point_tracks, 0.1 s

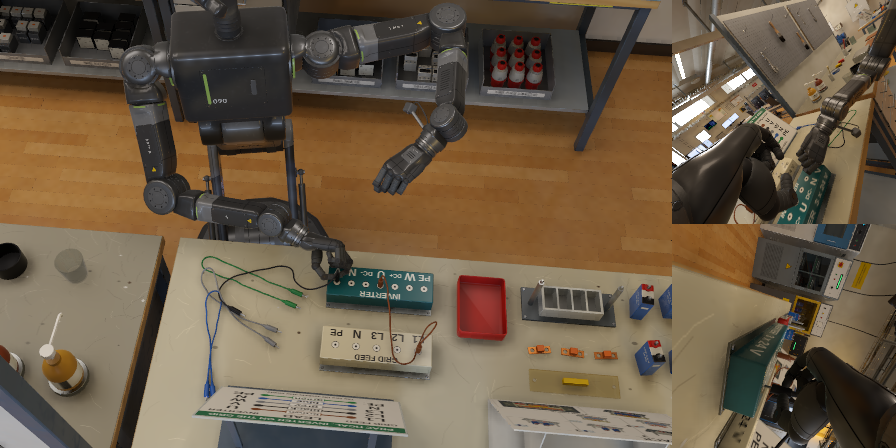R 8 140 1842, 33 94 -10, 94 -32 12, 1, tips 17 34 106, 19 56 108, 7 45 62, -10 43 55, -22 42 50. L 118 -80 1778, -34 71 62, 68 -27 68, 10, tips 17 -29 106, 17 -65 108, 6 -43 74, -10 -40 66, -21 -39 60. Base. Camera 1716, 1 -53 -85
0: (322.6, 233.7, 1.855)
1: (334.2, 280.1, 1.841)
2: (342.2, 277.4, 1.844)
3: (0.017, 0.034, 0.106)
4: (0.019, 0.056, 0.108)
5: (0.007, 0.045, 0.062)
6: (-0.010, 0.043, 0.055)
7: (-0.022, 0.042, 0.050)
10: (403.2, 151.7, 1.703)
11: (387.8, 188.4, 1.788)
12: (379.7, 191.4, 1.767)
13: (0.017, -0.029, 0.106)
14: (0.017, -0.065, 0.108)
15: (0.006, -0.043, 0.074)
16: (-0.010, -0.040, 0.066)
17: (-0.021, -0.039, 0.060)
base: (0.000, 0.000, 0.000)

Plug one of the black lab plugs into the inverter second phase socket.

0: (322.4, 235.5, 1.860)
1: (334.2, 281.6, 1.847)
2: (341.7, 279.0, 1.850)
3: (0.019, 0.048, 0.099)
4: (0.022, 0.043, 0.099)
6: (-0.011, 0.044, 0.056)
10: (403.3, 151.7, 1.703)
11: (387.8, 188.3, 1.788)
12: (379.7, 191.4, 1.767)
14: (0.018, -0.065, 0.108)
17: (-0.021, -0.039, 0.059)
